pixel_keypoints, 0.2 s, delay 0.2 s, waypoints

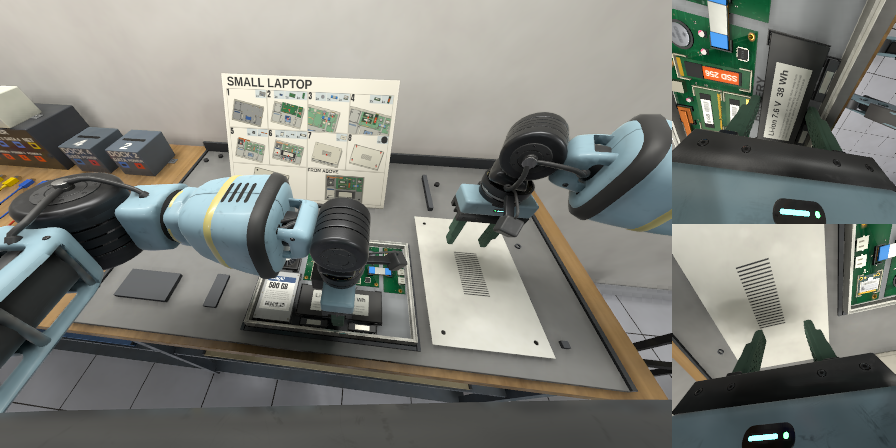R 267 30 478, 0 65 76, -99 -9 8, 54. L 8 148 450, 0 64 76, -12 76 -64, 65. Base. Head -1 50. Camera 474, 0 -64 -77

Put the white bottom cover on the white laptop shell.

R661455498649523499609518500 L505547417501636430505570439 B500500500 E500500
